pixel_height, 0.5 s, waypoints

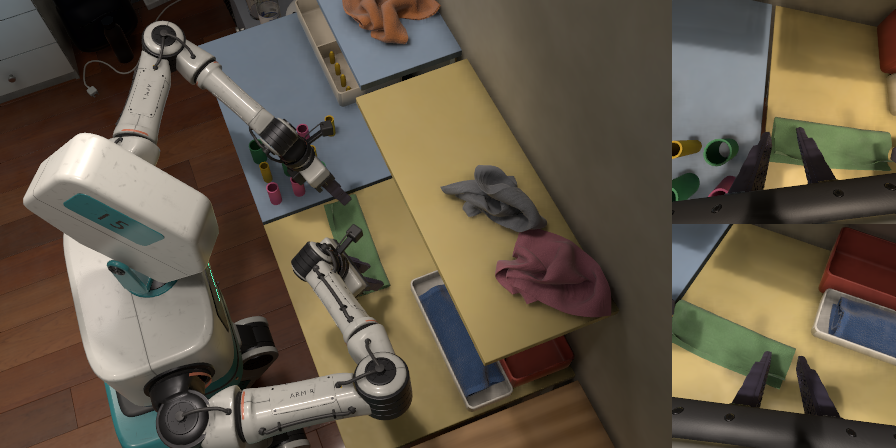R -49 1452 637, 39 88 26, 55 1 -84, 39. L -116 1451 850, 40 91 0, 51 -22 -83, 39. Base. Camera 1515, -8 88 47, 100 9 0

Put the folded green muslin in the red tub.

R372276053505530509500 L342193054517525498500 B500500500
